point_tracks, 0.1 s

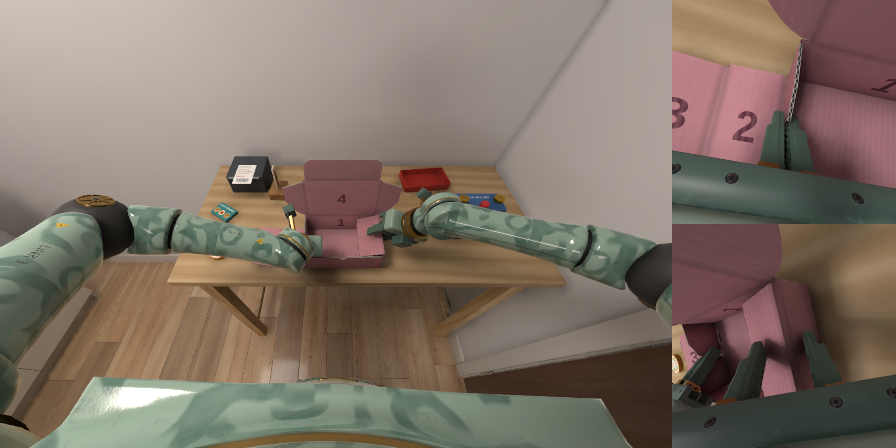R 116 27 632, -45 20 87, 87 30 38, 40. L -87 50 665, 1 -1 100, 100 1 -1, 2. Base. Head 2 53. Camera 1409, 0 -60 -80
0: (410.1, 224.3, 0.528)
1: (368.7, 229.6, 0.621)
2: (386.4, 236.0, 0.644)
10: (297.3, 245.2, 0.545)
11: (308.4, 240.7, 0.665)
12: (300.5, 240.6, 0.665)
base: (0.000, 0.000, 0.000)
head: (0.036, 0.925)

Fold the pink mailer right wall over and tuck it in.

0: (395.1, 228.5, 0.528)
1: (365.9, 230.7, 0.640)
2: (385.2, 233.8, 0.650)
10: (297.8, 245.3, 0.546)
11: (308.5, 240.8, 0.665)
12: (301.4, 240.7, 0.666)
base: (0.000, 0.000, 0.001)
